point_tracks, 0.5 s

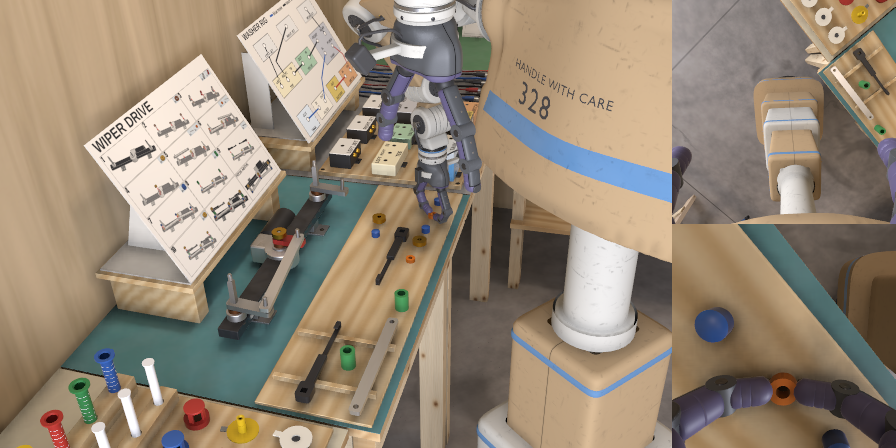R 211 -13 1694, 7 84 54, 46 45 -76, 13, tips 0 -15 129, 0 14 130. L 96 -76 828, 7 84 54, -54 -42 73, 126, tips 0 75 146, 0 -74 147. Base. Camera 915, -7 -84 -54
0: (431.7, 168.8, 1.629)
1: (427.9, 213.7, 1.706)
2: (436.3, 220.4, 1.681)
3: (0.000, -0.015, 0.129)
4: (0.000, 0.014, 0.130)
10: (424.1, 42.7, 0.764)
11: (385.3, 128.4, 0.882)
12: (470.7, 177.4, 0.775)
13: (0.000, 0.075, 0.146)
14: (0.000, -0.074, 0.147)
base: (0.000, 0.000, 0.000)

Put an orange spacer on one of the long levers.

0: (407.1, 143.6, 1.604)
1: (406.1, 191.5, 1.677)
2: (410.2, 195.7, 1.661)
3: (0.000, -0.011, 0.127)
4: (0.000, 0.005, 0.126)
10: (424.2, 42.7, 0.764)
11: (385.2, 128.4, 0.882)
12: (470.6, 177.5, 0.775)
